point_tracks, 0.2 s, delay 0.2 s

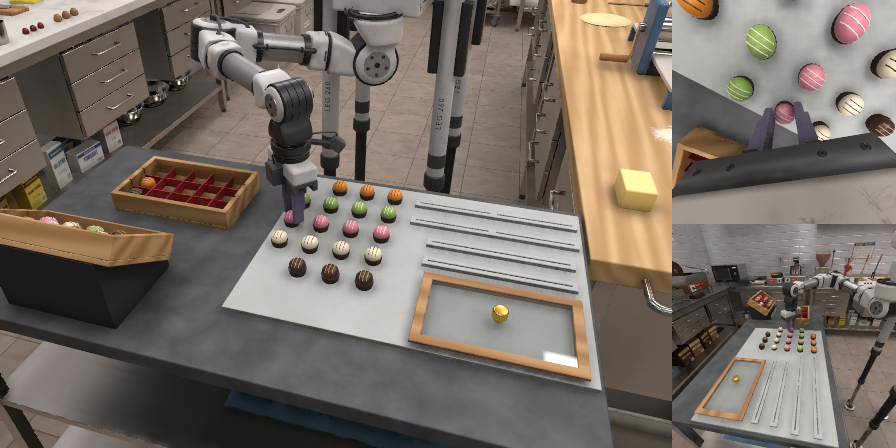R -80 -24 997, -1 80 60, 49 53 -70, 28. Base. Camera 603, 0 -81 -59
0: (290.5, 154.8, 0.925)
1: (287.6, 204.1, 1.014)
2: (298.4, 217.0, 0.981)
base: (0.000, 0.000, 0.000)

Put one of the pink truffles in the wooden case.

0: (281.7, 136.5, 0.912)
1: (281.2, 188.6, 1.000)
2: (289.8, 200.2, 0.969)
